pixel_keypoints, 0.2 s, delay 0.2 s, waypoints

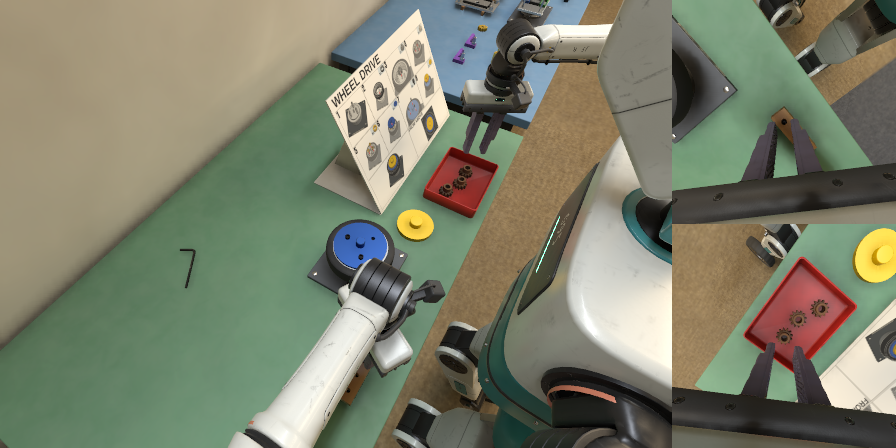R 331 -183 903, 0 57 82, -100 -3 2, 28. L 53 225 661, 0 57 82, 47 72 -50, 22. Base. Camera 730, 0 -57 -82

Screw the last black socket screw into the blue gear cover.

R655322499647384500627383500 L534661521534710521524682516 B500500500
